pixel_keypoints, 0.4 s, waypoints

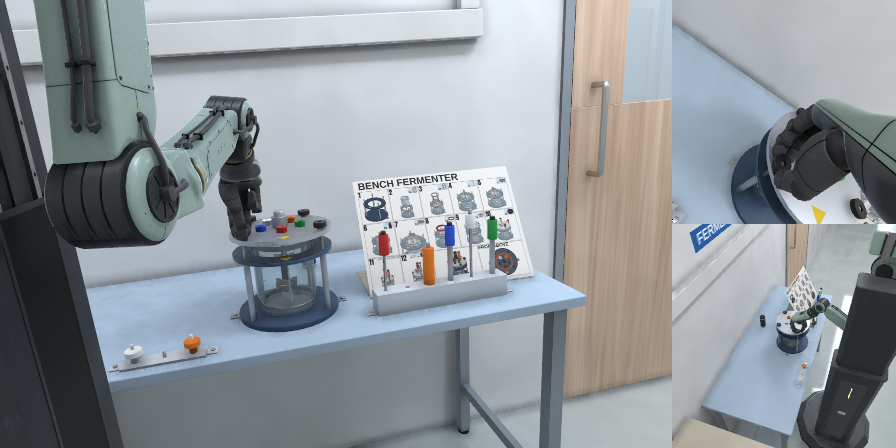R -201 14 914, 8 96 25, -13 -24 96, 17, tips 13 38 148, 33 72 149, 8 75 149, -13 51 67. Base. Camera 439, -8 -97 -24

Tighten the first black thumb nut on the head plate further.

R398424502405511509406507494t514533487i496485494m499484493r500500500 B500500499
